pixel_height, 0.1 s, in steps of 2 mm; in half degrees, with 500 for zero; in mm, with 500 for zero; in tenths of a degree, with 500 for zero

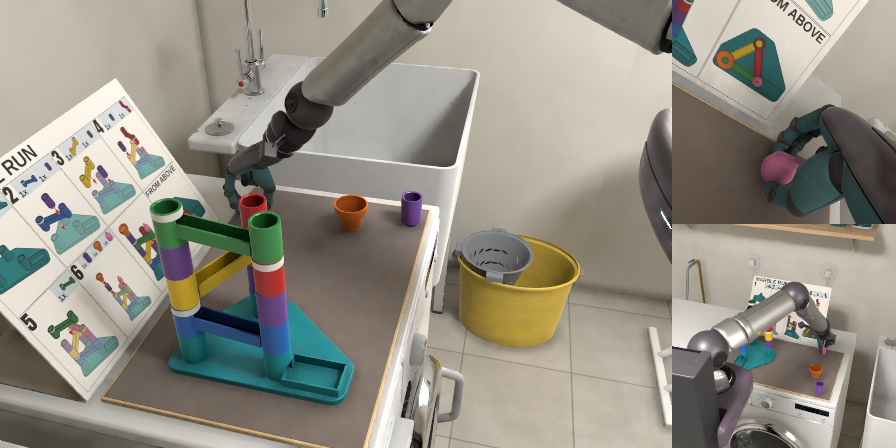R -162 622 953, 0 100 0, -94 0 35, 29, tips 15 24 124, 24 67 126, 6 68 125, -10 40 63, -21 39 57. Base. Camera 1505, -1 57 82, 100 2 0

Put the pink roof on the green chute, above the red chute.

R250194454500500500486t502519495i498488497m500492497r500500498l500501498 B500500500
